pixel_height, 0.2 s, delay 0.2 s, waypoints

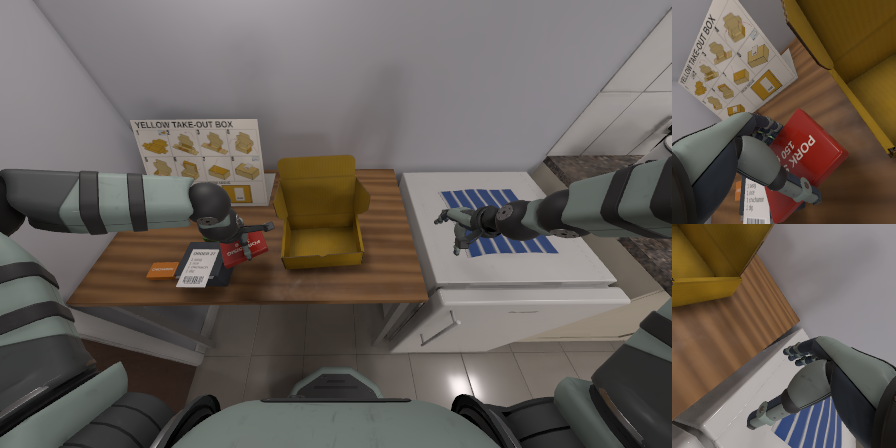R 289 476 338, 0 100 0, -17 0 99, 81, tips 13 -11 103, 18 88 105, 4 90 106, -11 90 103. L -249 516 338, 2 99 -10, 44 -10 -89, 81, tips 13 11 103, 18 -84 105, 4 -83 105, -11 -84 102. Base. Head 0 52. Camera 634, 0 79 62, 100 0 0

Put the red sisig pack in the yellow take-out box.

R446234158500500500499t500500500i499502499m500500500r500500500 L279247117499538497486t500483504i500507501m500508500r500501500 B500500500 E500499
